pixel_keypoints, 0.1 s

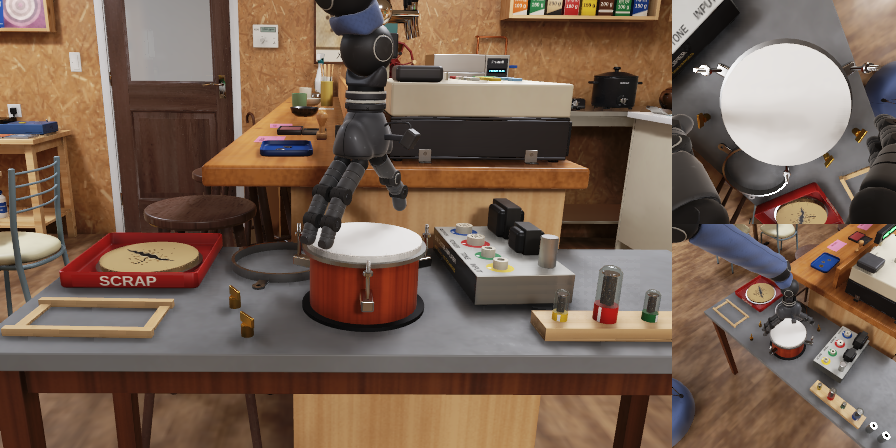R 41 4 880, -1 96 27, -57 22 -79, 152, tips 0 -119 156, 15 118 160, -15 118 160. Base. Camera 369, 1 -96 -27

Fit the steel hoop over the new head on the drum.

R514364519543463515480495522t500499499i500501500m500500500 B500500500
